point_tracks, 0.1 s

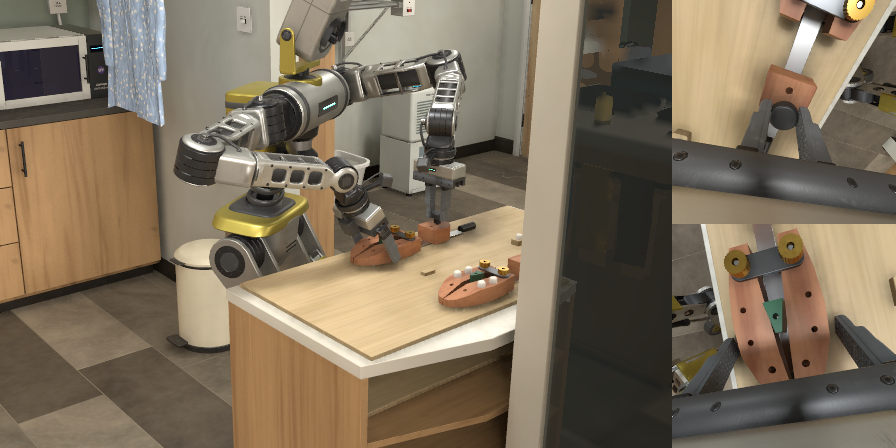R 87 51 1906, 38 72 58, 63 26 -73, 106. L 227 -23 2002, 0 94 33, -72 -23 65, 28. Base. Camera 712, 1 -94 -33
0: (354.9, 206.2, 1.836)
1: (356.5, 239.0, 1.952)
2: (395.7, 255.6, 1.860)
10: (438.6, 160.7, 1.963)
11: (428.0, 210.2, 2.018)
12: (444.9, 215.0, 1.986)
base: (0.000, 0.000, 0.000)

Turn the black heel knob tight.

0: (354.9, 206.2, 1.836)
1: (356.5, 239.0, 1.952)
2: (395.7, 255.7, 1.860)
10: (438.6, 160.7, 1.963)
11: (434.6, 211.2, 2.011)
12: (438.2, 213.9, 1.993)
